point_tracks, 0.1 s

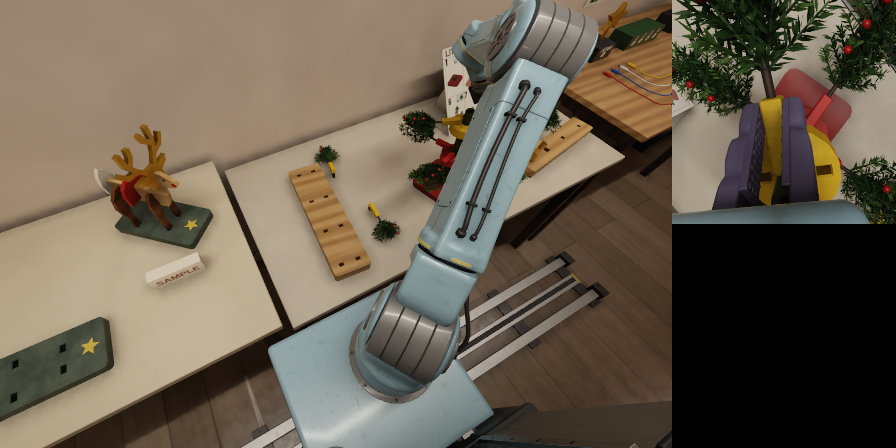R 417 -297 803, 57 47 67, -1 83 -56, 13. Base. Camera 808, 0 -55 -83
0: (483.9, 72.0, 0.722)
1: (493.4, 104.9, 0.812)
2: (496.9, 112.7, 0.793)
base: (0.000, 0.000, 0.000)

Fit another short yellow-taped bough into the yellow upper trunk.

0: (480.3, 74.7, 0.729)
1: (490.9, 108.5, 0.815)
2: (493.0, 113.3, 0.804)
